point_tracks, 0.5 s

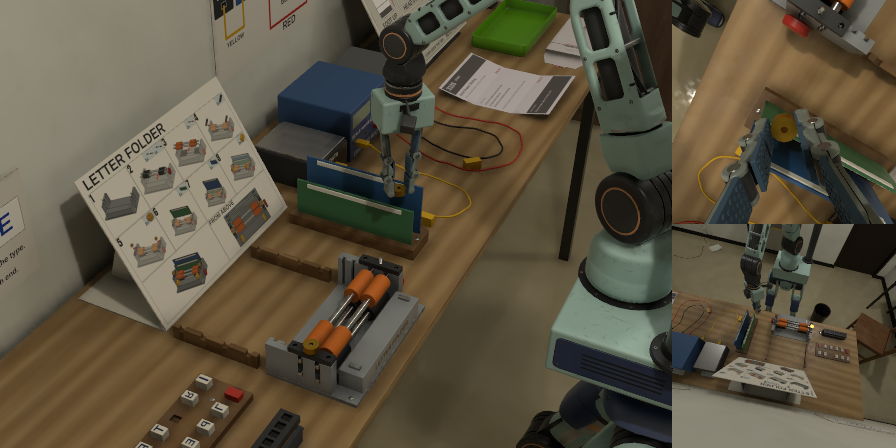R 114 -75 1774, 0 81 59, -95 19 -25, 24. Base. Camera 1150, 0 -81 -58
0: (400.8, 123.1, 1.704)
1: (409.8, 179.2, 1.780)
2: (386.8, 183.5, 1.769)
base: (0.000, 0.000, 0.000)

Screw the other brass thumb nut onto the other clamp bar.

0: (385.4, 168.0, 1.644)
1: (385.8, 223.4, 1.722)
2: (380.8, 229.4, 1.708)
